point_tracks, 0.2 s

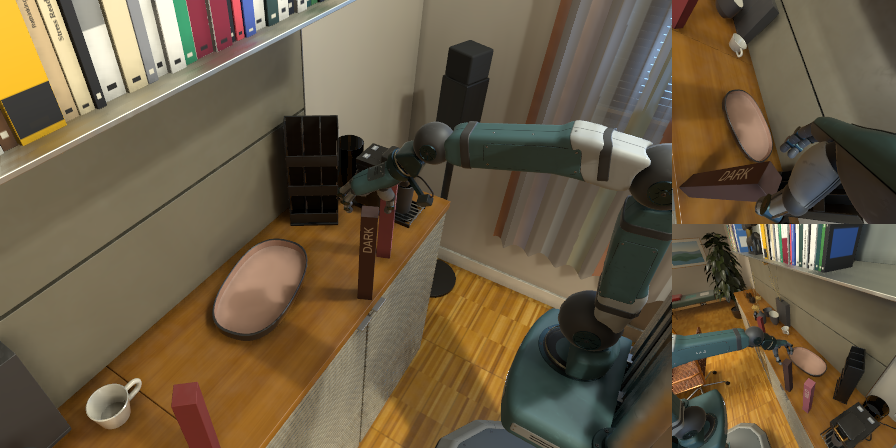R 70 -36 1071, 3 51 86, -99 -7 8, 68, tips 15 5 124, 21 87 125, 4 90 125. Camera 1852, 0 -75 -66
0: (368.8, 173.6, 0.968)
1: (387.7, 207.8, 1.068)
2: (347.1, 205.1, 1.074)
3: (0.015, 0.005, 0.124)
4: (0.021, 0.087, 0.125)
5: (0.004, 0.090, 0.125)

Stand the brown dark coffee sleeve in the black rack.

0: (368.5, 180.9, 0.987)
1: (385.4, 213.8, 1.087)
2: (349.1, 211.1, 1.094)
3: (0.015, 0.010, 0.124)
4: (0.021, 0.083, 0.125)
5: (0.004, 0.085, 0.125)
